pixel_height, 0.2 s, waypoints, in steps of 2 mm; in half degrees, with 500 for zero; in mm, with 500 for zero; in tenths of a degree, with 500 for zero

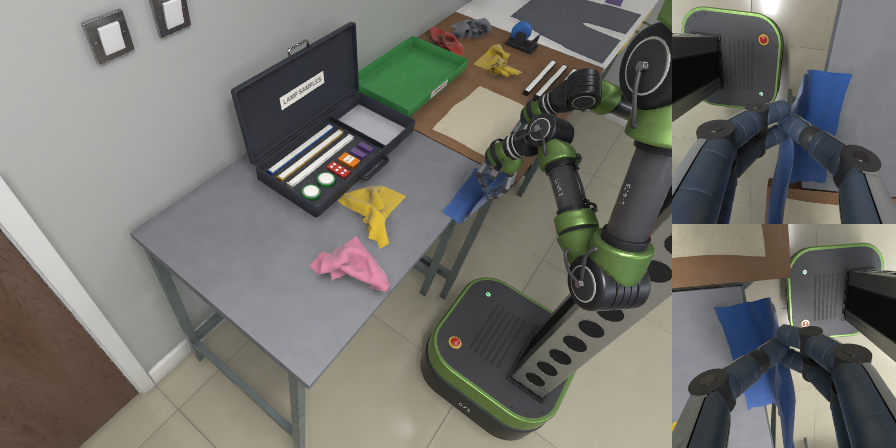R 584 812 970, 3 100 -2, 79 -4 -62, 0, tips 0 -6 145, 12 3 146, -12 4 147. L 452 819 805, 3 100 -2, -78 4 62, 0, tips 0 7 145, 12 -3 147, -12 -4 147. Base. Camera 1761, 4 77 63, 100 -5 0

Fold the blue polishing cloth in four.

R522149472500500500500t500522487i500484491m500481490 L489191469500500500500t500490495i500509496m500509496 B500500500
